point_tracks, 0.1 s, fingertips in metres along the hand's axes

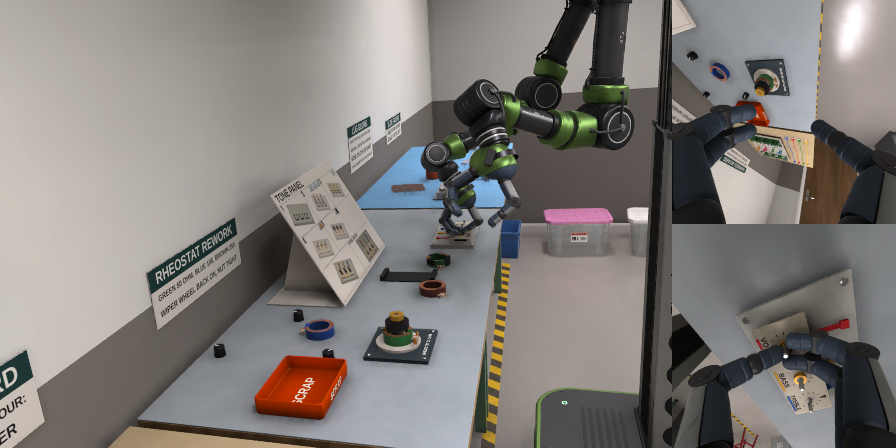R 359 30 1755, 9 95 29, -84 -8 54, 0, tips 0 -8 127, 12 10 130, -12 5 129. L 268 -10 1193, -34 94 -1, 84 29 -46, 56, tips 0 37 134, 12 -36 136, -12 -36 136. Base. Camera 572, -9 -96 -28
0: (458.8, 193.0, 1.720)
1: (463.6, 233.8, 1.749)
2: (456.9, 233.2, 1.760)
3 thumb: (0.000, -0.008, 0.127)
4 index: (0.012, 0.010, 0.130)
5 middle: (-0.012, 0.005, 0.129)
10: (493.3, 159.7, 1.194)
11: (491.3, 223.4, 1.175)
12: (454.7, 212.1, 1.210)
13 thumb: (0.000, 0.037, 0.134)
14 index: (0.012, -0.036, 0.136)
15 middle: (-0.012, -0.036, 0.136)
base: (0.000, 0.000, 0.000)

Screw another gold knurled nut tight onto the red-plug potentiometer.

0: (458.3, 193.7, 1.719)
1: (461.7, 235.2, 1.743)
2: (457.9, 233.6, 1.761)
3 thumb: (0.000, -0.005, 0.127)
4 index: (0.012, 0.006, 0.128)
10: (493.2, 160.0, 1.194)
11: (491.0, 223.7, 1.175)
12: (454.7, 212.5, 1.209)
13 thumb: (0.000, 0.036, 0.134)
base: (0.000, 0.000, -0.001)
